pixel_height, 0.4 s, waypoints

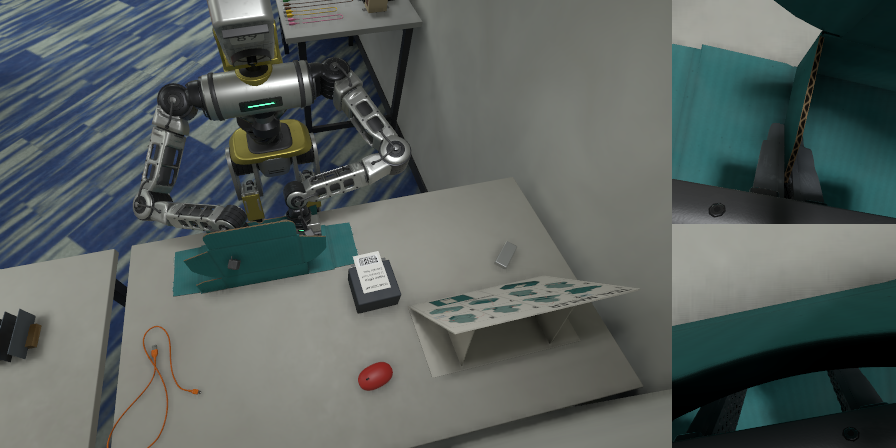R -247 957 458, 9 98 -15, -97 5 -22, 61. L -97 961 504, 7 93 -35, -98 0 -19, 3. Base. Camera 979, 0 84 53, 100 0 0

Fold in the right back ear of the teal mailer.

R222271033514499478459 L305253006501500500501 B500500500
